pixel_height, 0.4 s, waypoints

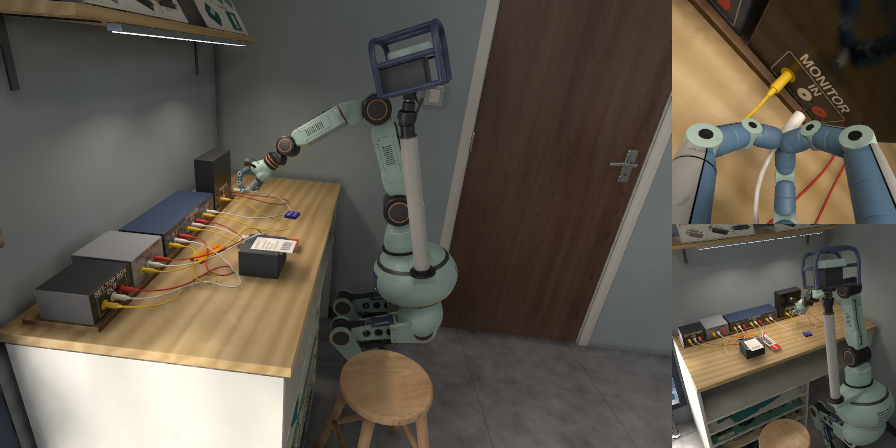R -327 496 1450, -70 72 -2, -20 -17 97, 0, tips 0 -10 133, 4 2 130, -8 6 134. Base. Camera 569, 3 39 92, 100 -7 0

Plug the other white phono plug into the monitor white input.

R237196043499495501499t500511492i490494492m514491488 B499500500
